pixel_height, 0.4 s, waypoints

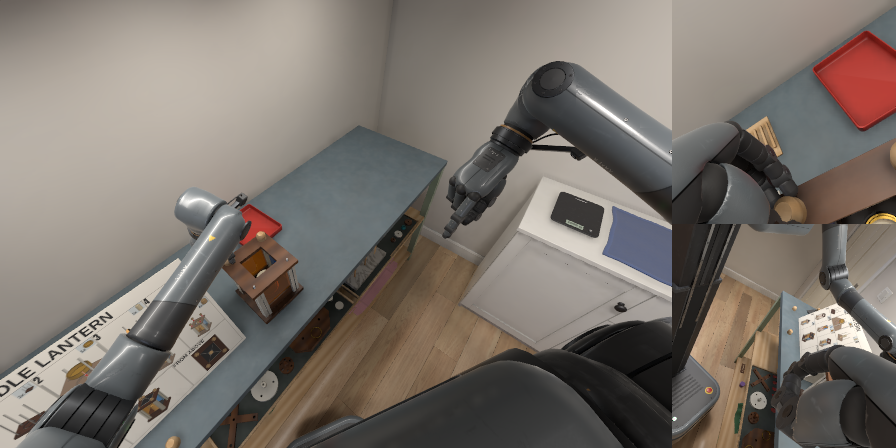R 256 393 358, 4 100 -1, -86 3 -51, 0, tips 35 77 94, 30 110 121, 6 40 65, -13 37 60. L -288 596 397, 26 95 -17, 81 -31 -50, 21, tips 17 -29 124, 25 -66 125, 6 -66 125, -13 -40 66. Base. Camera 799, 0 76 65, 100 0 0

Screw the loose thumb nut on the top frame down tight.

R465215406t500500500i500500500m500500500r500500500 L226256201501599500483t501491497i500506498m500507498r500500497 B500500500
